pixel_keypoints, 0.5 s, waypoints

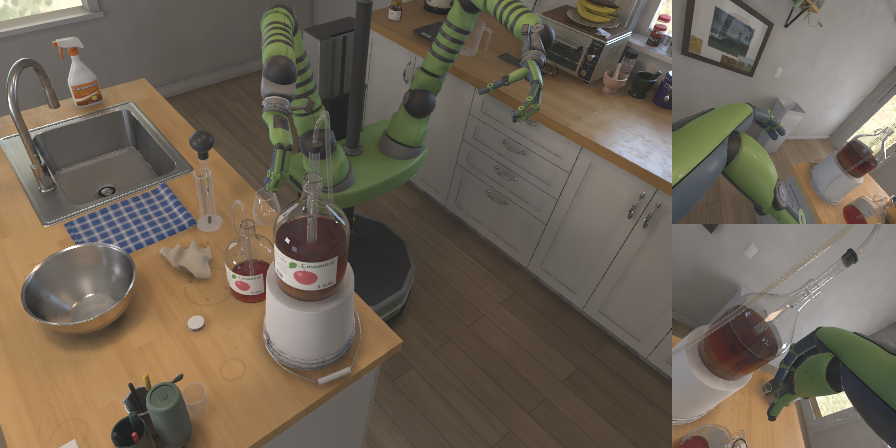R -149 -95 1168, -30 88 36, 29 45 -85, 31, tips 15 18 147, 23 64 144, 6 64 144. L 426 -316 1350, -79 61 3, -45 -61 65, 118, tips 15 27 141, 23 -110 144, 6 -110 144. Camera 1125, 5 -72 -69

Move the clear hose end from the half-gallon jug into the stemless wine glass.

R460412561426448558428472562t500500500i500499500m500500499 L697276500
